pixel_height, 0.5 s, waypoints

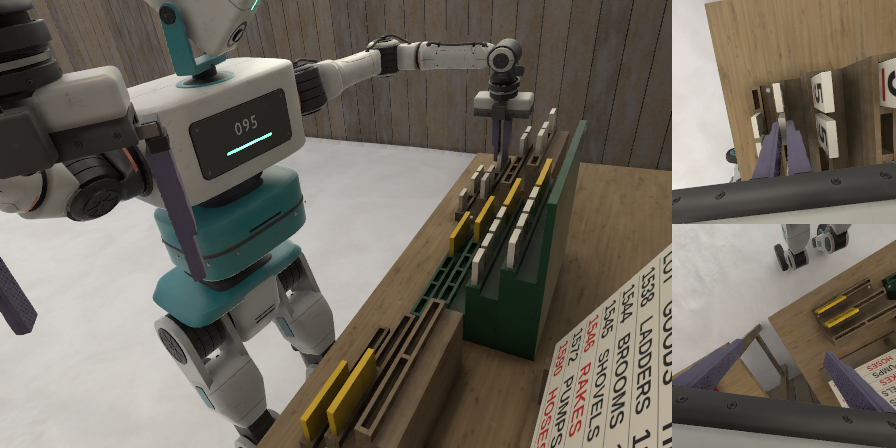R -217 212 287, 0 100 0, 94 0 33, 128. L 371 499 1076, 6 99 9, 85 0 -52, 9. Base. Camera 612, -7 52 85, 99 13 0

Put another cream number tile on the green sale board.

R111286401 L501142149500500501491 B500500500
